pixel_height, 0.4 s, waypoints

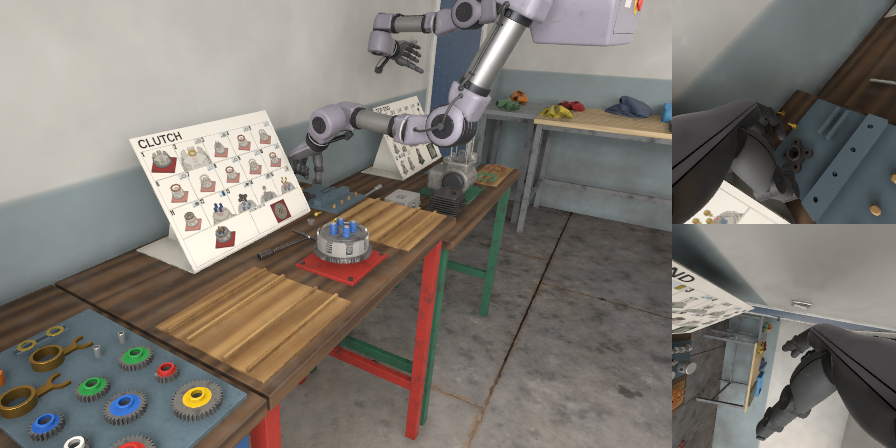R 310 153 1834, 89 45 12, -5 -17 98, 96, tips 15 -12 123, 26 105 124, 5 106 125, -16 106 122, -40 102 103. L -70 431 1280, 0 100 0, 62 0 -79, 21, tips 16 -21 108, 23 -71 110, 5 -44 75, -11 -40 66, -27 -38 59. Base. Camera 492, 1 40 92, 100 -2 0

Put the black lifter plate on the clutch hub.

R417066338500500500500t500500500i500500500 L303186041500500501499t500500500i500500500m500501501r500500499l500500499 B500500500
